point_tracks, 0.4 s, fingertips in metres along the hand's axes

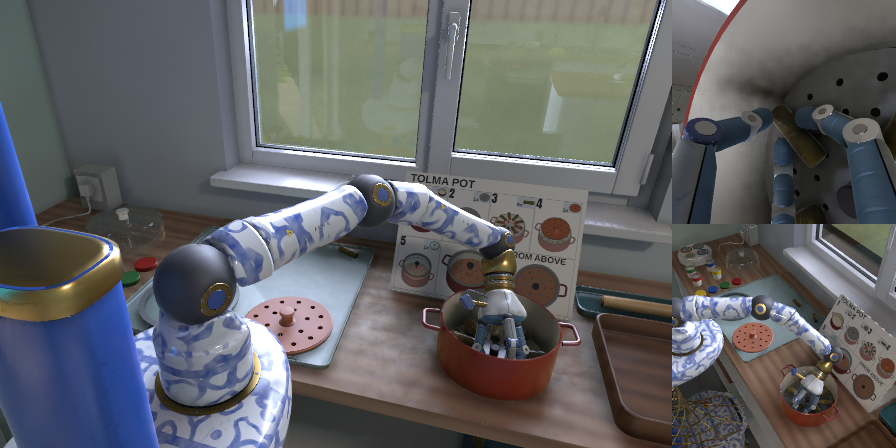R 321 274 926, -5 92 -38, 2 38 93, 24, tips 0 -19 147, 17 10 147, -18 10 147. Base. Camera 702, 1 -89 -45
0: (500.0, 305.3, 0.971)
1: (508.2, 366.7, 0.905)
2: (501.2, 369.1, 0.946)
3 thumb: (0.000, -0.019, 0.147)
4 index: (0.017, 0.010, 0.147)
5 middle: (-0.018, 0.010, 0.147)
base: (0.000, 0.000, 0.000)

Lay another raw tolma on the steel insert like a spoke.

0: (499.9, 305.5, 0.971)
1: (508.8, 366.7, 0.902)
2: (500.6, 369.5, 0.950)
3 thumb: (0.000, -0.024, 0.147)
4 index: (0.021, 0.012, 0.147)
5 middle: (-0.021, 0.012, 0.147)
